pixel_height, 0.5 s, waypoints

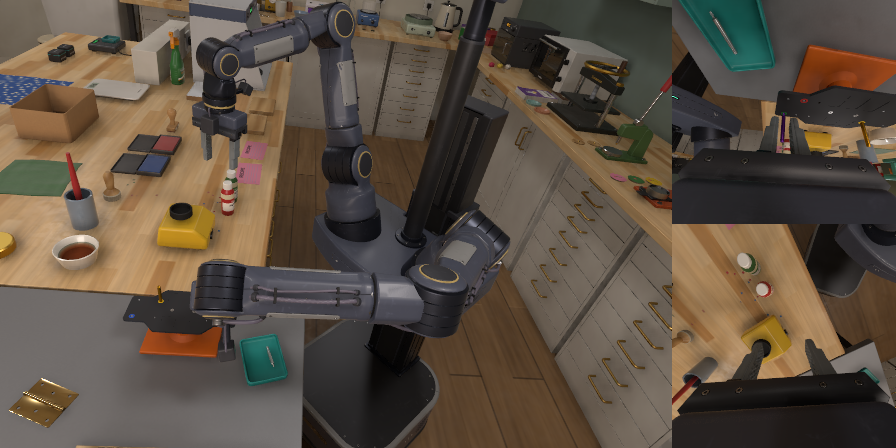R -198 488 873, 0 100 -1, 92 0 -40, 60. L -114 611 559, -7 78 63, -99 0 -12, 15. Camera 702, 8 59 81, 99 -14 0

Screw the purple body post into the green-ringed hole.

R220158214500500500500 L232297093475428488500
